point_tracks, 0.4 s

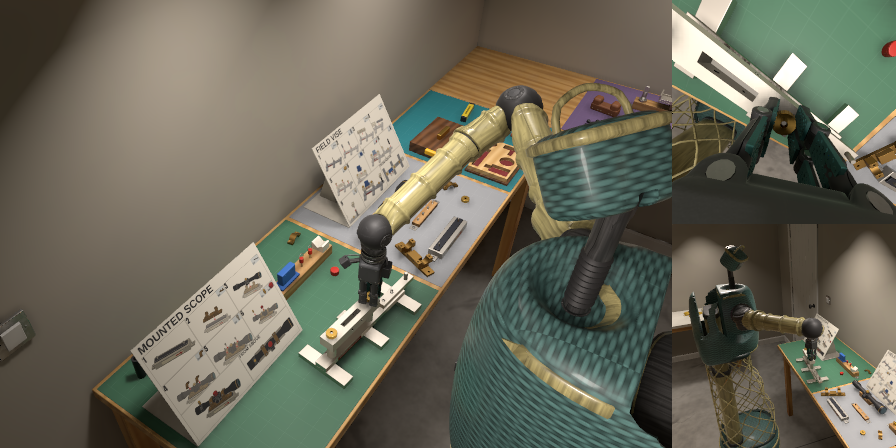R 91 191 1610, -2 74 67, 30 -63 71, 23. Base. Camera 1347, 1 -75 -66
0: (371.5, 262.7, 1.530)
1: (366.8, 299.6, 1.595)
2: (370.9, 288.0, 1.626)
base: (0.000, 0.000, 0.000)

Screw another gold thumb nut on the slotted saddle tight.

0: (371.6, 262.1, 1.530)
1: (365.5, 294.5, 1.607)
2: (372.3, 292.3, 1.613)
